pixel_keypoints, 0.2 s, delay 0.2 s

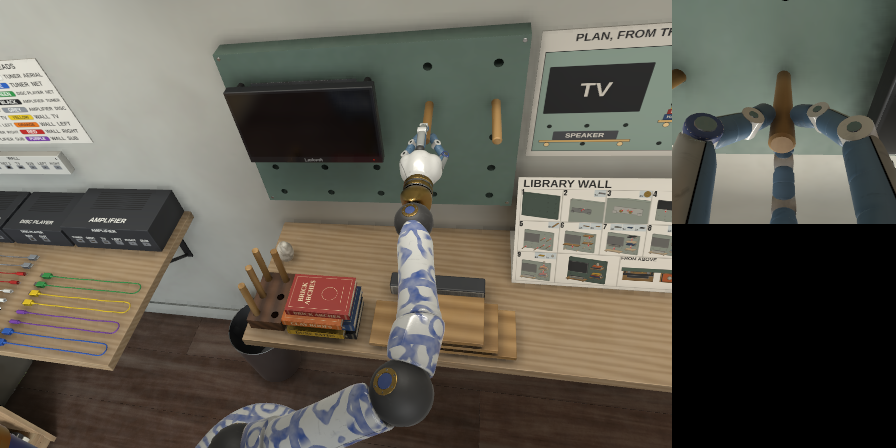R 198 -196 1074, 20 -77 61, -93 -34 -13, 15, tips 0 -17 146, 12 7 146, -13 7 147. Base. Camera 1186, -18 -66 -73

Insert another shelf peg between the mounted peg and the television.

R582423502595372503579361502t500496499i503502499m497502499 B500500500
